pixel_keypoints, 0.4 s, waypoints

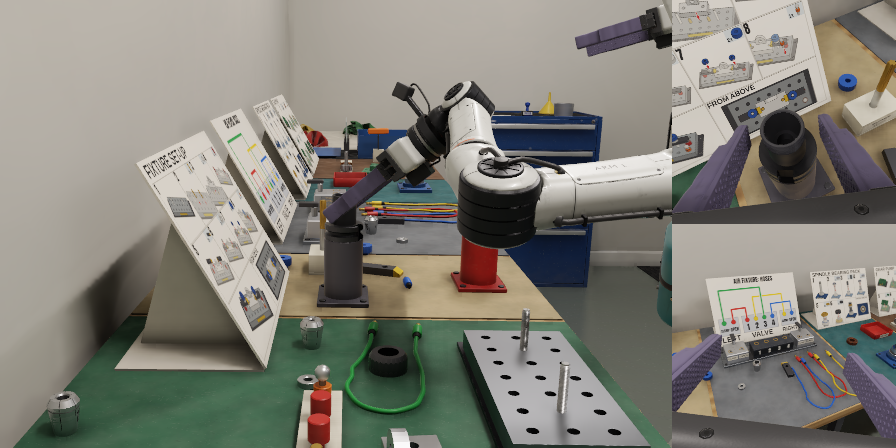R 510 -361 1403, -86 18 48, 47 -11 87, 128. L 9 -25 1126, -72 57 40, 35 -20 91, 71. Base. Camera 380, 1 -97 -22

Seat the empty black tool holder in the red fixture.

L560409500510471484499480517 B500500500
